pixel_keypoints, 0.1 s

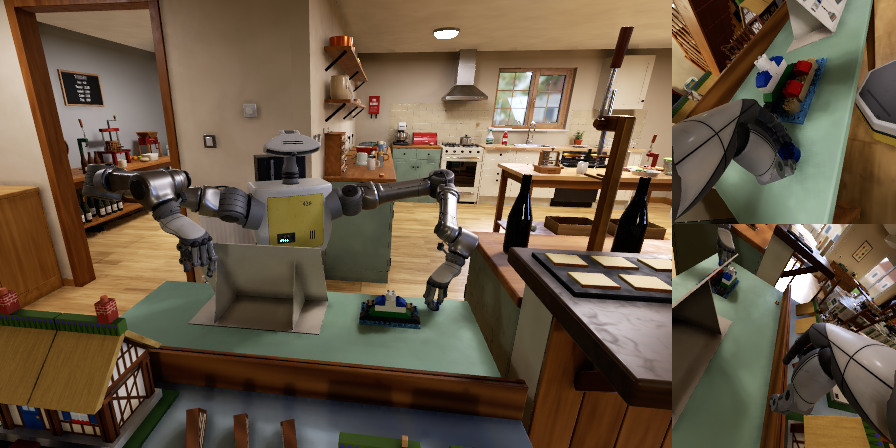R -349 114 878, -2 95 31, 92 14 -36, 34, tips 13 16 134, 16 86 135, 7 47 80, -11 43 71. L 340 270 1179, 0 95 30, 77 -19 61, 23, tips 16 -31 133, 25 -72 135, 6 -70 134, -11 -44 69. Base. Camera 637, 0 -95 -30

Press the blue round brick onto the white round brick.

R358499500355562500371569500t500500500i500501500m500500500r500500500 L601568500600614496595618504t504461482i498522492m500519492r500500497 B500500500
